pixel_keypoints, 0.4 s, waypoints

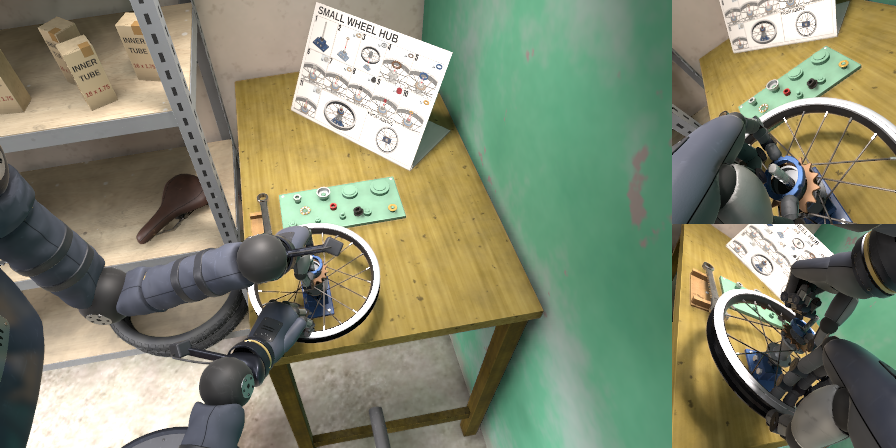R -89 188 914, 19 35 92, 34 -90 27, 9, tips 15 34 124, 21 57 126, 4 58 125, -12 60 122, -28 54 109. L -46 82 962, 26 60 76, 2 78 -62, 23, tips 17 -21 107, 17 -73 108, 6 -45 63, -10 -43 56, -22 -41 51. Base. Camera 897, -6 -63 -77

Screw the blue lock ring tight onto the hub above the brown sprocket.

R427639501447665502451649499t502521492i499487495m500494497r500496499l500500500 L455508502476572507476555497t501487496i502513496m500500500r500500500l501501501 B500500500
